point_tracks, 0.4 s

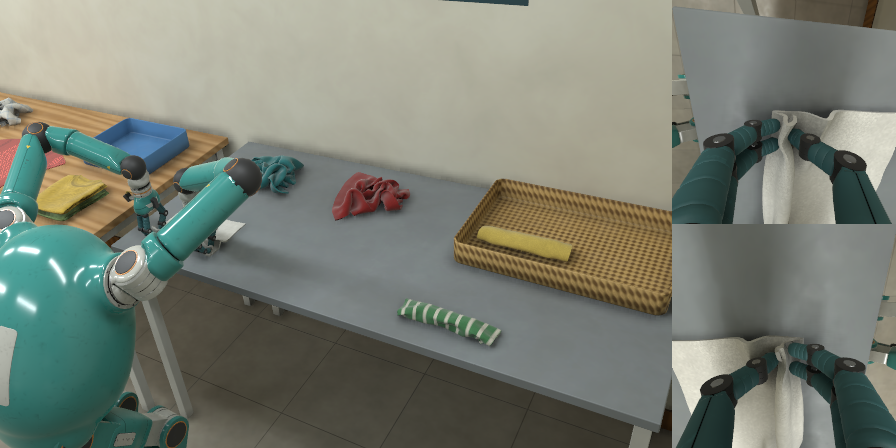R -378 64 1984, 12 78 62, -49 59 -64, 10, tips 0 -15 145, 12 12 145, -12 13 145. L -547 21 2077, 14 78 61, 48 -59 64, 8, tips 0 13 145, 12 -12 145, -12 -12 145. Base. Camera 1153, -10 -82 -56
0: (196.2, 212.8, 1.910)
1: (209.6, 241.8, 1.994)
2: (203.3, 248.0, 1.975)
3: (0.000, -0.015, 0.145)
4: (0.012, 0.012, 0.145)
5: (-0.012, 0.013, 0.145)
10: (144.8, 198.8, 2.004)
11: (159.9, 227.3, 2.086)
12: (154.0, 232.7, 2.068)
13: (0.000, 0.013, 0.145)
14: (0.012, -0.012, 0.145)
15: (-0.012, -0.012, 0.145)
base: (0.000, 0.000, 0.000)

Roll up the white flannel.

0: (197.5, 211.6, 1.913)
1: (212.5, 239.1, 2.003)
2: (201.7, 249.4, 1.969)
3: (0.000, -0.023, 0.145)
4: (0.012, 0.023, 0.147)
5: (-0.012, 0.023, 0.147)
10: (145.7, 197.6, 2.005)
11: (162.7, 224.2, 2.094)
12: (151.9, 233.9, 2.062)
13: (0.000, 0.023, 0.145)
14: (0.012, -0.022, 0.147)
15: (-0.012, -0.022, 0.147)
